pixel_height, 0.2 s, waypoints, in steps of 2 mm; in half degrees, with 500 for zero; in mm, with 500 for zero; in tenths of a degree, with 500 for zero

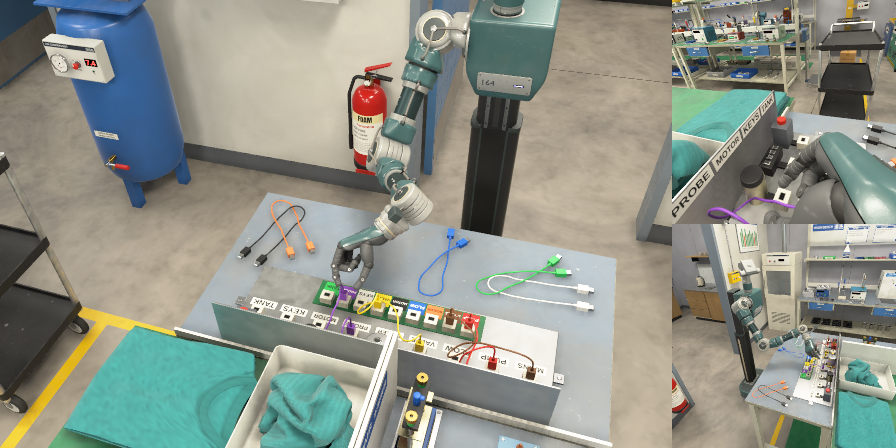R -28 1046 933, -22 74 -63, -96 -4 29, 14, tips 16 26 124, 15 68 125, 6 43 74, -10 40 66, -22 39 60. Base. Camera 2003, -4 68 73, 100 5 0

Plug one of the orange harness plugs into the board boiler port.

R348281479500500500501t500500500i500500500m500500499l500500500 B500482500
